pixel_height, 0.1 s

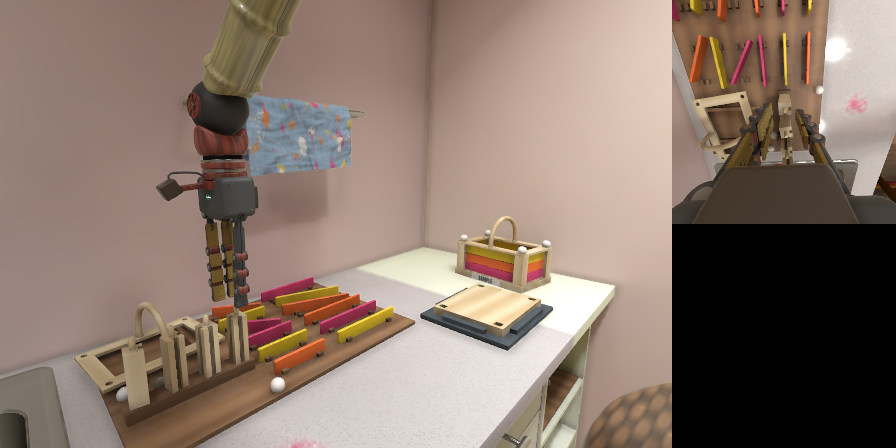R -166 203 532, 1 100 0, 68 0 -73, 38. Base. Camera 351, 0 18 98, 100 1 0

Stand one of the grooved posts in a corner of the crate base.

R234299132500499501500
